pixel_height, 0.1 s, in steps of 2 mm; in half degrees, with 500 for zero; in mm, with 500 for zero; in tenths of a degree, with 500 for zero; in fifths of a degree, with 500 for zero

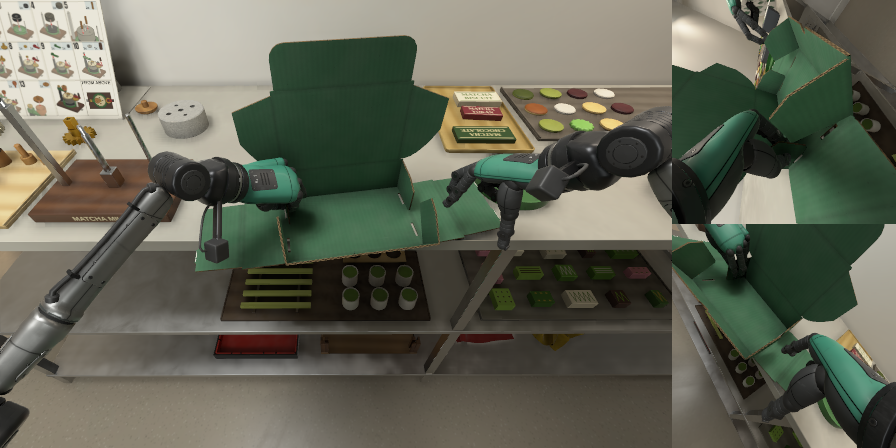R 218 367 344, -4 100 0, -51 -2 86, 93, tips 15 -8 124, 24 98 127, 6 102 125, -10 40 67, -21 39 59. L -91 422 427, 1 87 50, -96 14 -23, 0, tips 11 -39 123, 20 -50 126, 6 -51 124, -10 -43 56, -22 -41 51. Base. Head 0 41. Camera 1305, 0 74 67, 100 0 0

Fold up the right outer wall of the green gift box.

R463222465510527500501t500500500i500504499r500500500l500499500 L286211434497500501500t508472487i499516493m499514493r500500500l501501501 B500500500
